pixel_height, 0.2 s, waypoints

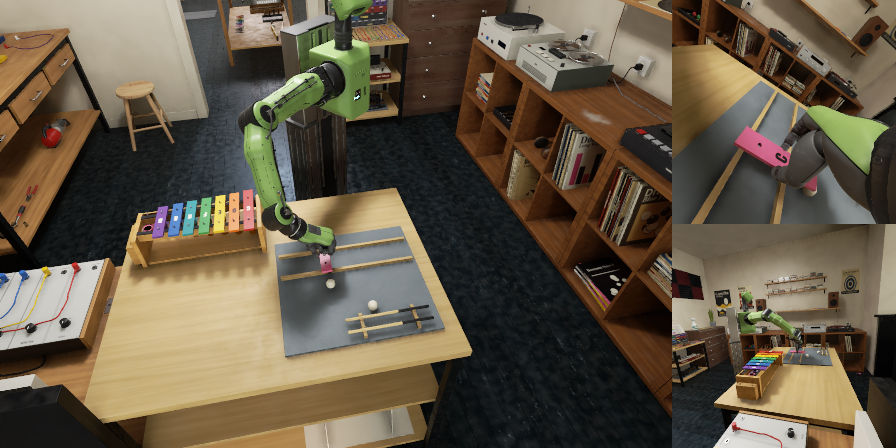R -67 916 866, 9 100 3, 99 -9 12, 14, tips 15 26 124, 16 66 125, 6 43 68, -10 40 60. Base. Camera 981, -2 68 74, 100 3 0

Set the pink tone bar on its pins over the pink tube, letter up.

R323262075487528488487t501513497i501485496m500500496r500501496 B500500501
